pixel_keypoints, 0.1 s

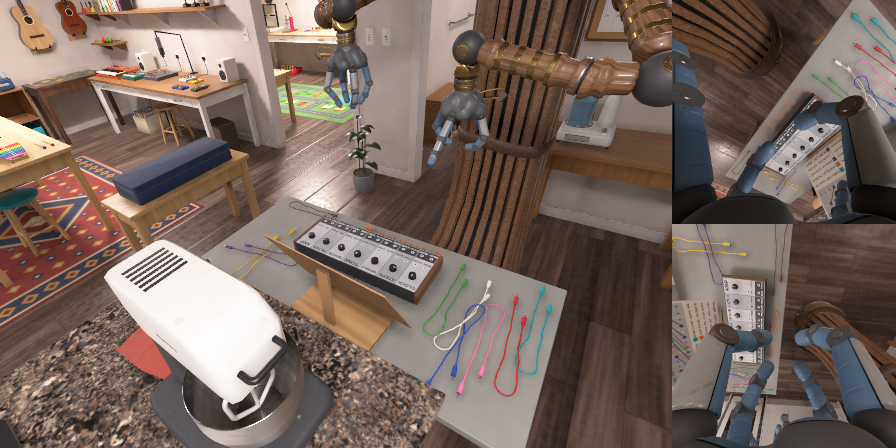R 47 -423 1195, 9 80 59, 96 -22 15, 52, tips 0 -36 179, 35 0 179, 0 36 179, -35 0 179. L 379 -239 1079, 12 78 62, 70 38 -61, 44, tips 0 32 163, 144 0 160, 0 -32 163, -146 0 158. Base. Camera 879, -9 -80 -59

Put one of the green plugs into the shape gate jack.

R510259500504318501522313499t500500500i500500500m500500500r500500500 L627327500634388495612379501t500501500i503500497m500500500r499500500
